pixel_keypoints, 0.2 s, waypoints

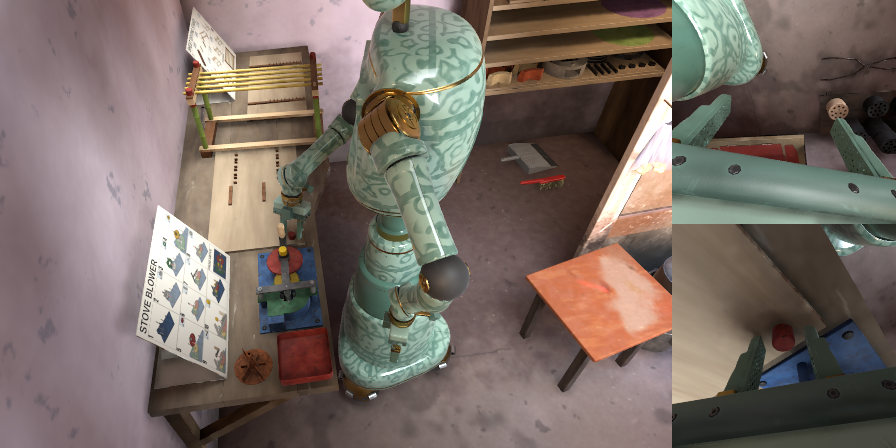R -145 29 1604, -6 84 55, 93 25 -28, 44. L 169 321 1364, -1 64 77, -20 75 -63, 110. Base. Camera 2020, -4 -68 -73

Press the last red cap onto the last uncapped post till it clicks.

R455465500447508500464516500 L564638500 B500500500
